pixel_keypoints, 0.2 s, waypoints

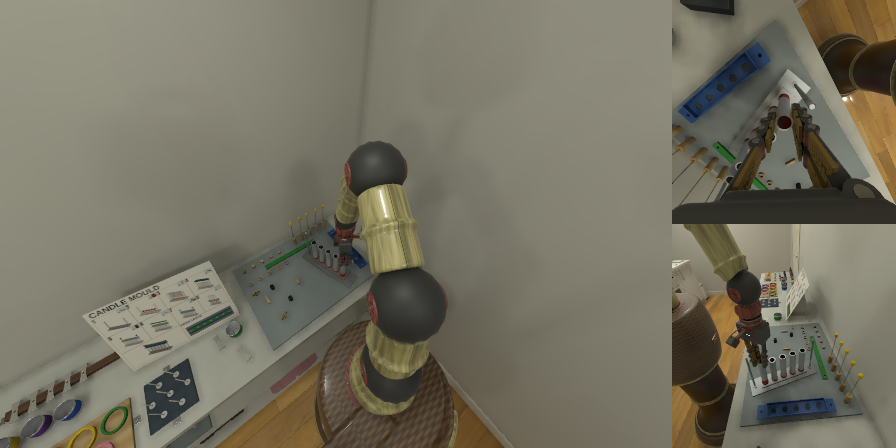R 35 162 1028, 0 65 76, 8 76 -65, 25. Base. Camera 1057, 0 -65 -76

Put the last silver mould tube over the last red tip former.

R507530506506548501507556510 B500500500
